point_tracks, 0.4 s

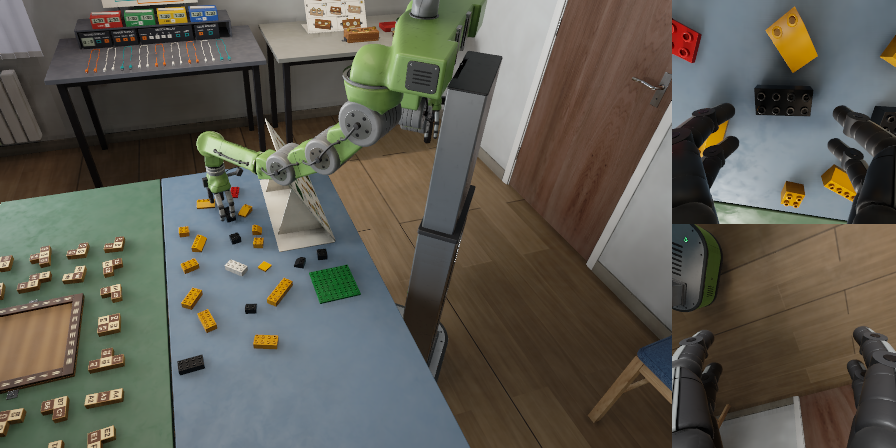R 387 -408 1965, -2 76 65, 1 -65 76, 126, tips 18 -74 147, 18 74 147, -18 74 147, -18 -74 147. L -397 -59 1635, -2 76 65, 49 57 -65, 92, tips 18 54 146, 18 -54 146, -18 -54 146, -18 54 146. Base. Camera 1074, 2 -76 -65
0: (431.8, 98.9, 1.887)
1: (429.9, 134.4, 1.909)
2: (425.0, 117.4, 2.021)
3: (0.018, -0.074, 0.147)
4: (0.018, 0.074, 0.147)
5: (-0.018, 0.074, 0.147)
6: (-0.018, -0.074, 0.147)
10: (216.3, 177.8, 1.557)
11: (226.6, 215.2, 1.598)
12: (215.8, 197.5, 1.672)
13: (0.018, 0.054, 0.146)
14: (0.018, -0.054, 0.146)
15: (-0.018, -0.054, 0.146)
16: (-0.018, 0.054, 0.146)
base: (0.000, 0.000, 0.000)

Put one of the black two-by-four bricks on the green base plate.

10: (217.0, 181.2, 1.567)
11: (226.6, 217.2, 1.612)
12: (217.0, 201.5, 1.677)
13: (0.018, 0.045, 0.146)
14: (0.018, -0.045, 0.146)
15: (-0.018, -0.045, 0.146)
16: (-0.018, 0.045, 0.146)
